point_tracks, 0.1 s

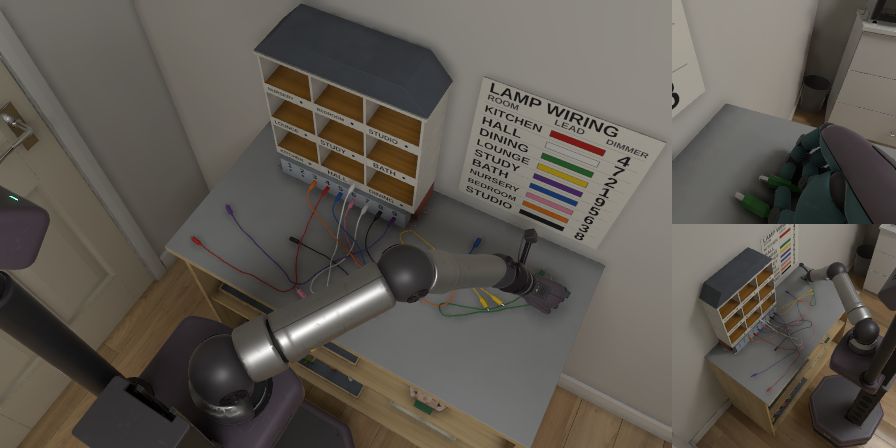R 514 155 1439, 30 9 95, 85 43 -31, 0, tips 17 35 106, 20 56 108, 7 44 67, -10 40 59, -21 40 54. Base. Camera 1327, -5 -52 -85
0: (548.8, 287.4, 1.325)
1: (542.9, 284.8, 1.442)
2: (550.8, 288.6, 1.435)
3: (0.017, 0.035, 0.106)
4: (0.020, 0.056, 0.108)
5: (0.007, 0.044, 0.067)
6: (-0.010, 0.040, 0.059)
7: (-0.021, 0.040, 0.054)
base: (0.000, 0.000, 0.000)

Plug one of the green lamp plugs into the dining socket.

0: (549.5, 285.8, 1.320)
1: (543.6, 283.2, 1.437)
2: (551.5, 287.1, 1.431)
3: (0.019, 0.044, 0.102)
4: (0.021, 0.047, 0.103)
5: (0.007, 0.044, 0.064)
6: (-0.010, 0.041, 0.058)
7: (-0.021, 0.041, 0.052)
